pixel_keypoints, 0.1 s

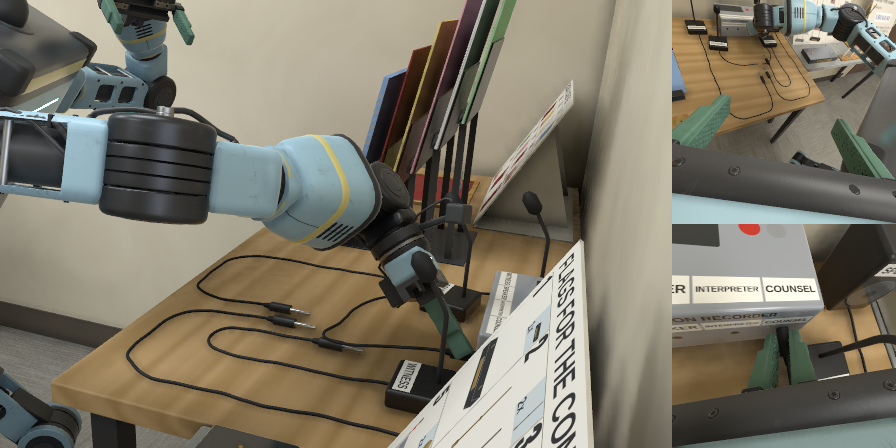R 146 144 793, 49 84 -23, -26 -11 -96, 12. L -296 -315 1102, 43 73 -52, -78 2 -62, 110. Camera 434, 6 -94 -33

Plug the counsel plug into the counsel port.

R570548500624676513619680487 L299152500
